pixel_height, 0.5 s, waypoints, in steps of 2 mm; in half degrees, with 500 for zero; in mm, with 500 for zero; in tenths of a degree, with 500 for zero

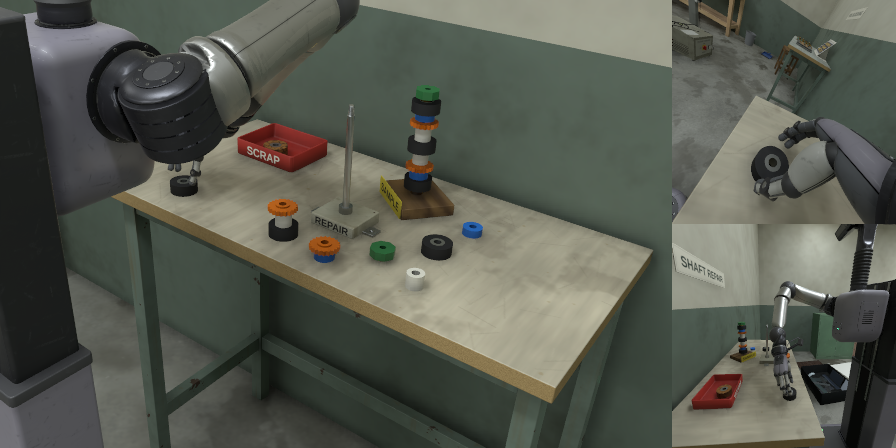R -253 557 1181, -27 94 -21, -61 0 79, 57, tips 13 4 105, 20 74 106, 5 74 105, -8 34 56. Base. Camera 1396, 2 48 87, 100 -4 0

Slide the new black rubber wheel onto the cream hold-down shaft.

R184182408500500500506t499497500i500503500m500503500r500500500 B500500500
